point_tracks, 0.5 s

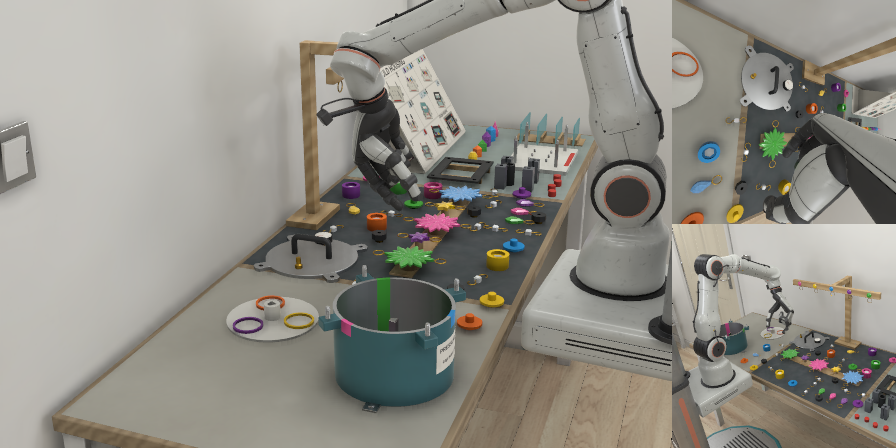R 131 -51 1739, 57 82 3, -28 17 94, 49, tips 21 17 177, 21 114 178, 9 62 105, -14 57 93, -30 55 84. Base. Camera 790, -3 -93 -37
0: (367.8, 144.9, 1.736)
1: (409.6, 192.7, 1.706)
2: (396.9, 199.7, 1.771)
3: (0.021, 0.017, 0.177)
4: (0.021, 0.114, 0.178)
5: (0.009, 0.062, 0.105)
6: (-0.014, 0.057, 0.093)
7: (-0.030, 0.055, 0.084)
base: (0.000, 0.000, 0.000)

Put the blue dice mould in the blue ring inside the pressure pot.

0: (351.1, 186.6, 1.694)
1: (382.3, 243.5, 1.662)
2: (389.4, 237.0, 1.726)
3: (0.021, 0.019, 0.177)
4: (0.022, 0.113, 0.178)
5: (0.009, 0.062, 0.106)
6: (-0.014, 0.057, 0.094)
7: (-0.030, 0.055, 0.085)
